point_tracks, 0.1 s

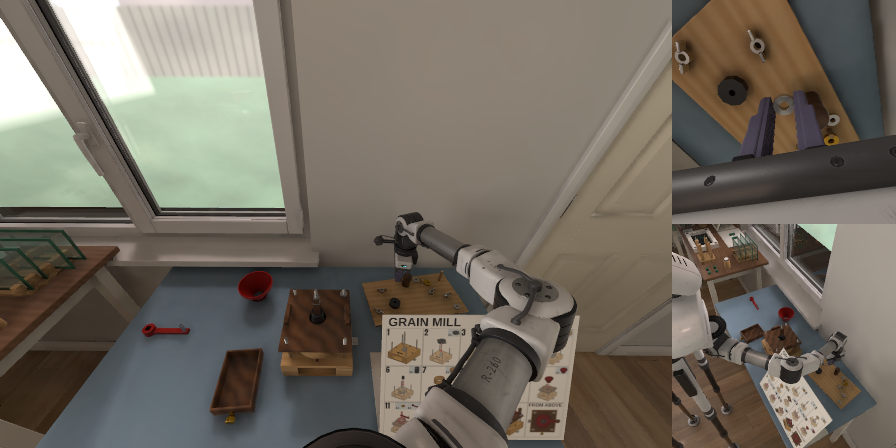R 217 180 820, 0 80 60, 18 -59 78, 20. Base. Camera 721, 0 -80 -60
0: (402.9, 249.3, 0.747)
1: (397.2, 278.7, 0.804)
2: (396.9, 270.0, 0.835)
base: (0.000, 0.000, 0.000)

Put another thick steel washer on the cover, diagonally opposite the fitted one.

0: (402.8, 238.5, 0.710)
1: (396.7, 268.0, 0.774)
2: (396.5, 263.6, 0.790)
